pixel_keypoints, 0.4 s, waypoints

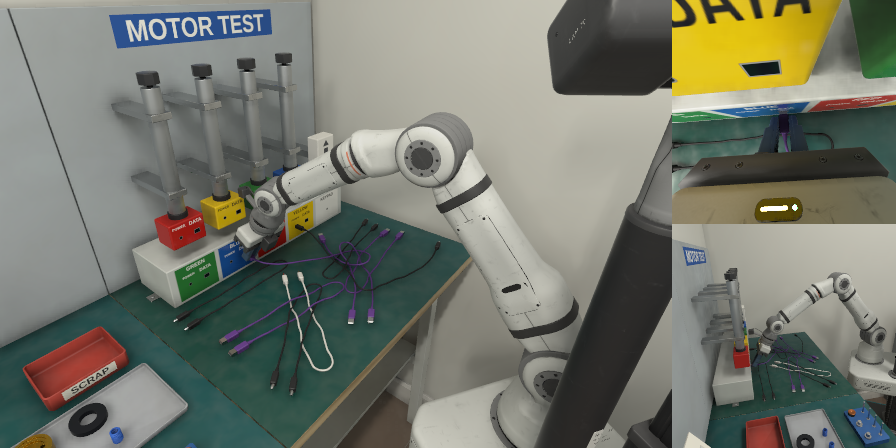R -215 74 1019, -39 59 71, 63 -39 67, 14. Base. Camera 616, 0 -87 -49

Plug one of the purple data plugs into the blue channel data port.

R423499506408543510414538501 B500500500
